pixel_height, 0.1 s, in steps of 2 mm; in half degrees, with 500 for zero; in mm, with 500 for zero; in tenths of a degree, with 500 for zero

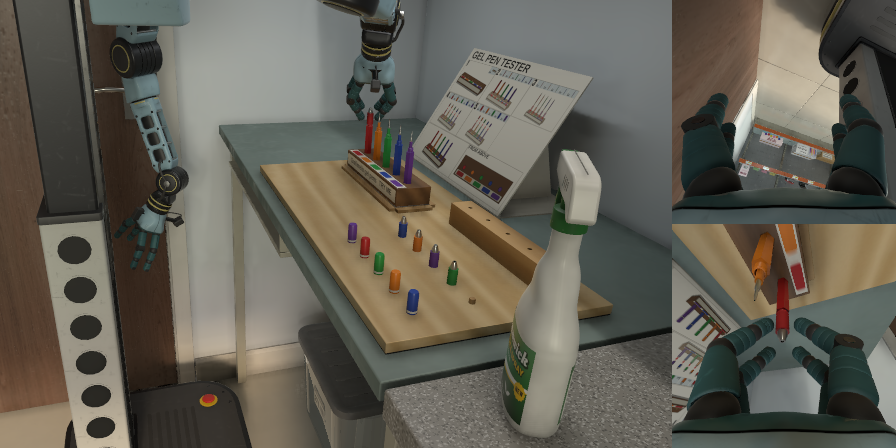R 84 261 1227, 0 91 41, -100 0 0, 20, tips 19 -18 131, 19 18 131, -19 17 131, -19 -18 131. L -499 680 1343, -51 86 -8, 55 25 -79, 112, tips 19 66 131, 19 -66 131, -19 -66 131, -19 66 131. Base. Camera 1323, 2 40 92, 100 -5 0

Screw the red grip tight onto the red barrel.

R368108531501481500490t500505500i500495500m500495500r500504500 L131249321r500500500 B500500500
